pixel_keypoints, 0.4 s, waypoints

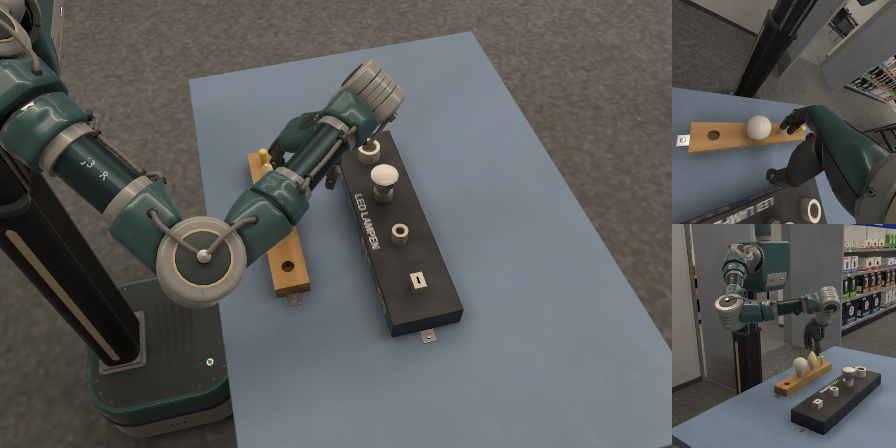R -49 -79 946, 3 58 81, -93 -28 24, 67, tips 15 6 124, 24 88 125, 7 88 125, -10 40 66, -22 39 60. Base. Camera 874, -2 -59 -81

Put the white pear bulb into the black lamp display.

R432366501467432520414454482t500500500i500501500m500501500r500500500l500500500 B500500500
